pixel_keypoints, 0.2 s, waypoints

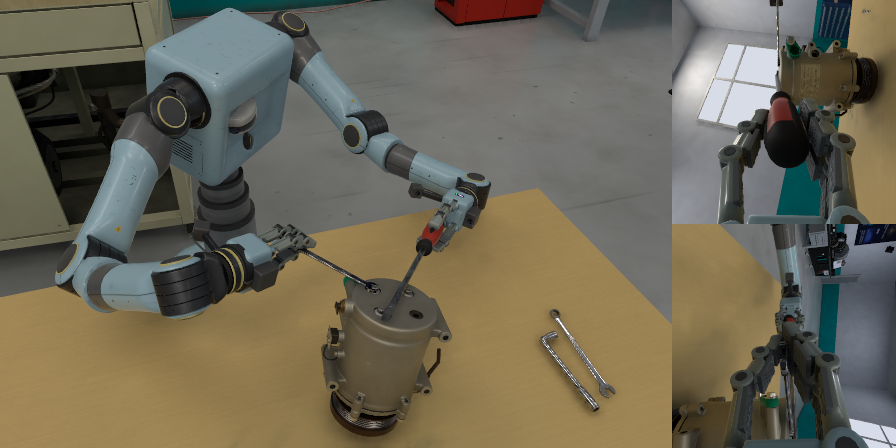R -53 28 877, 62 -23 75, 26 -84 -48, 0. L 174 19 996, -51 37 -78, -16 84 51, 30. Camera 824, 1 -76 -65

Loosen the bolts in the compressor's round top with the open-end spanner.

R408557498462533498465518498 L618479500594522493597507507
